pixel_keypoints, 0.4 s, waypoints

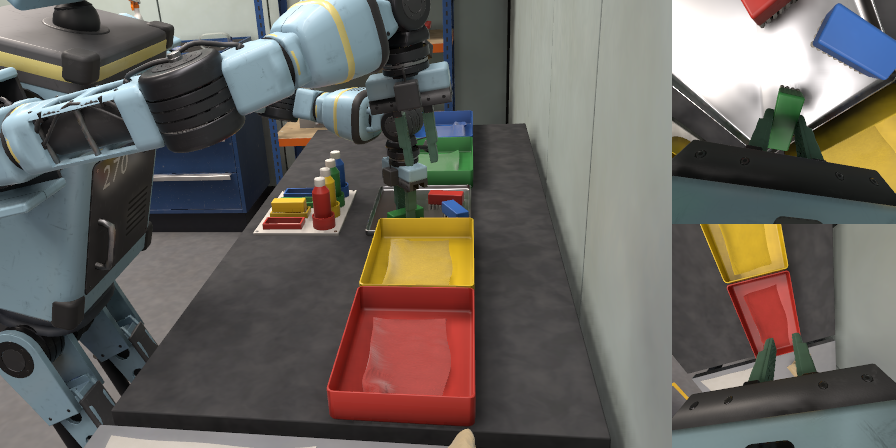R 121 -99 961, 21 91 36, 96 -13 -24, 24. L 155 -24 1498, 8 91 40, 46 32 -82, 29. Base. Camera 618, -8 -92 -39

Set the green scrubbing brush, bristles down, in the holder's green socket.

L565382491573465493562455489 B500500500
